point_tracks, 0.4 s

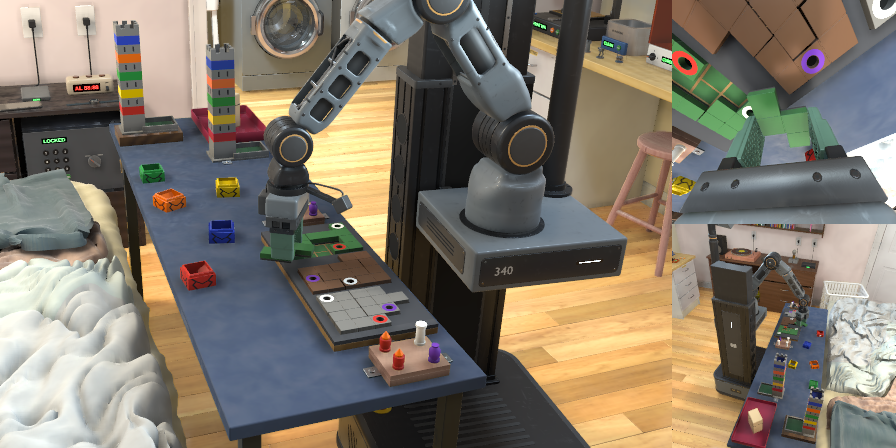R -85 35 1450, -4 91 42, -18 40 -90, 55. Base. Camera 707, 3 -91 -42
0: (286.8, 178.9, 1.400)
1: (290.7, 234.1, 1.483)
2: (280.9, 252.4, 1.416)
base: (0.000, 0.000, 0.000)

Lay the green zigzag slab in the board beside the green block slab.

0: (318.5, 170.0, 1.466)
1: (312.3, 224.0, 1.544)
2: (322.1, 239.1, 1.488)
